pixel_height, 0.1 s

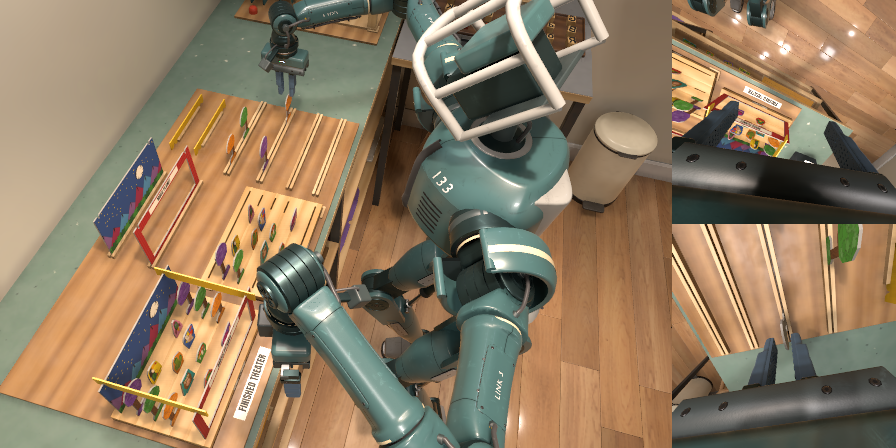R -98 917 1092, 0 100 -1, -96 0 26, 19. L -33 718 290, 0 100 0, -1 0 -100, 110. Base. Camera 1046, 3 81 58, 100 -4 0

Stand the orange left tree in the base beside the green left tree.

R286088128500500500500 L295348328 B500500500
